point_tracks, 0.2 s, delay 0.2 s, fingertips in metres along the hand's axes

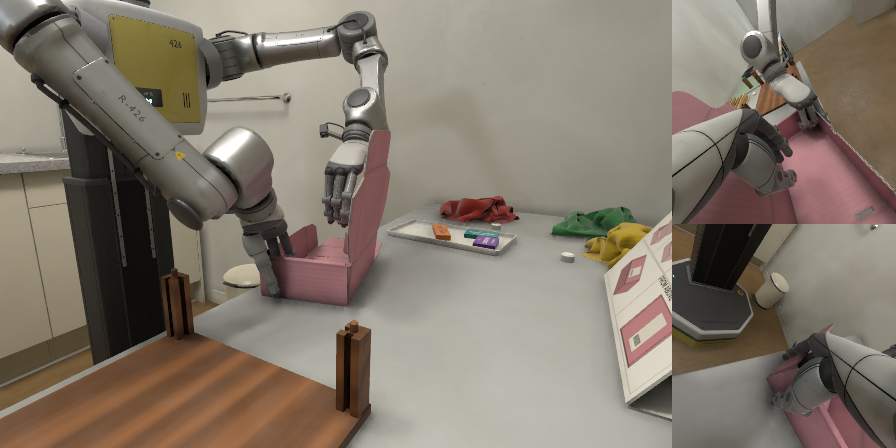R -103 103 647, 24 96 16, -7 -15 99, 35, tips 16 36 135, 27 114 134, 6 60 131, -13 52 120. L 4 -18 742, -4 98 20, 28 -18 94, 19, tips 16 -33 134, 25 -69 135, 6 -69 135, -12 -108 131. Base. Camera 1037, 1 -97 -24
0: (254.0, 215.7, 0.628)
1: (272.3, 289.1, 0.619)
2: (275.2, 279.3, 0.674)
3 thumb: (0.016, 0.036, 0.135)
4 index: (0.027, 0.114, 0.134)
5 middle: (0.006, 0.060, 0.131)
6 ring: (-0.013, 0.052, 0.120)
10: (340.1, 150.8, 0.717)
11: (339.9, 212.3, 0.760)
12: (334.4, 215.6, 0.723)
13 thumb: (0.016, -0.033, 0.134)
14 index: (0.025, -0.069, 0.135)
15 middle: (0.006, -0.069, 0.135)
16 ring: (-0.012, -0.108, 0.131)
base: (0.000, 0.000, 0.000)

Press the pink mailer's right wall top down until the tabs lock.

0: (254.0, 216.3, 0.628)
1: (272.5, 289.4, 0.621)
2: (275.3, 280.1, 0.673)
3 thumb: (0.016, 0.038, 0.136)
4 index: (0.027, 0.112, 0.134)
6 ring: (-0.013, 0.052, 0.119)
10: (333.0, 154.2, 0.697)
11: (332.1, 220.4, 0.716)
12: (328.3, 219.9, 0.675)
13 thumb: (0.016, -0.031, 0.134)
15 middle: (0.006, -0.070, 0.135)
16 ring: (-0.012, -0.102, 0.131)
